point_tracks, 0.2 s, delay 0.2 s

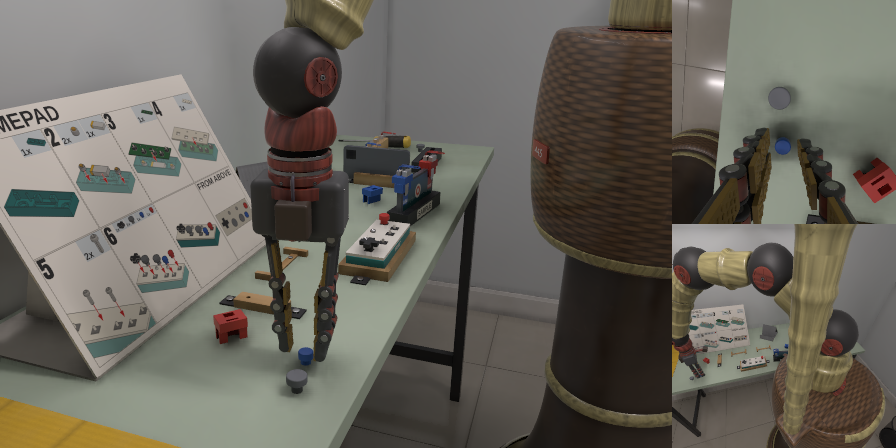R -35 119 667, 0 94 35, -99 -5 14, 27. Base. Camera 382, 0 -94 -35
0: (300.6, 229.5, 0.625)
1: (324.5, 333.9, 0.664)
2: (281.8, 330.6, 0.670)
base: (0.000, 0.000, 0.000)

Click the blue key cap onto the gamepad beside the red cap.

0: (300.9, 239.1, 0.629)
1: (324.5, 342.3, 0.667)
2: (282.0, 339.0, 0.674)
